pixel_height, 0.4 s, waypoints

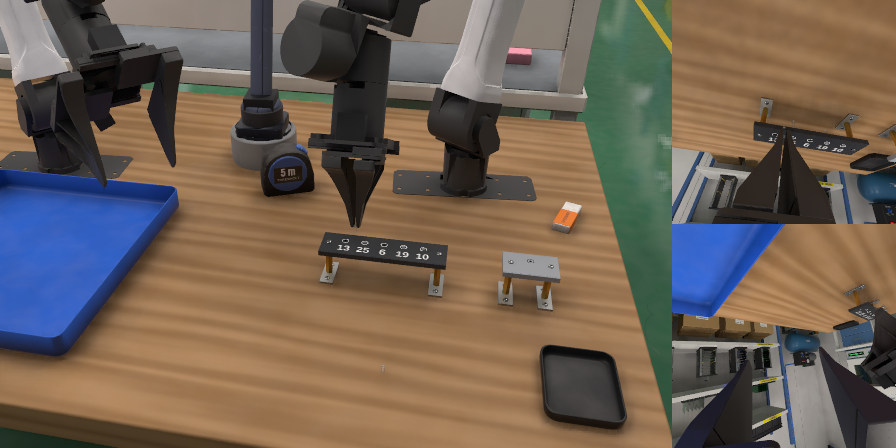R -215 333 624, 47 61 -64, 79 3 62, 75. L 22 407 635, -8 89 -45, 98 -1 -19, 4. Camera 469, 0 55 84, 100 0 0

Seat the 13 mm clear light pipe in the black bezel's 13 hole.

R136165136 L347217071513507498499
